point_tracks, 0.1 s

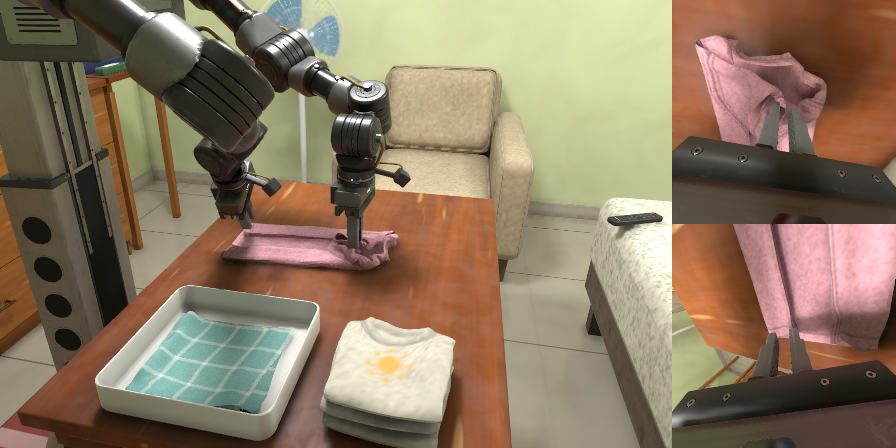R -183 -10 1080, 8 58 81, -13 81 -57, 15. L 37 31 1010, 0 90 43, -32 41 -85, 13. Camera 510, 0 -90 -44
0: (232.6, 180.5, 0.982)
1: (248.4, 211.1, 1.090)
2: (244.5, 224.9, 1.070)
10: (354.9, 181.3, 0.957)
11: (351.6, 243.1, 0.995)
12: (356.5, 235.5, 1.024)

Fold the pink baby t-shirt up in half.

0: (231.7, 174.4, 0.973)
1: (247.5, 206.5, 1.080)
2: (242.7, 221.2, 1.058)
10: (353.8, 176.6, 0.953)
11: (350.5, 240.0, 0.985)
12: (355.6, 232.4, 1.017)
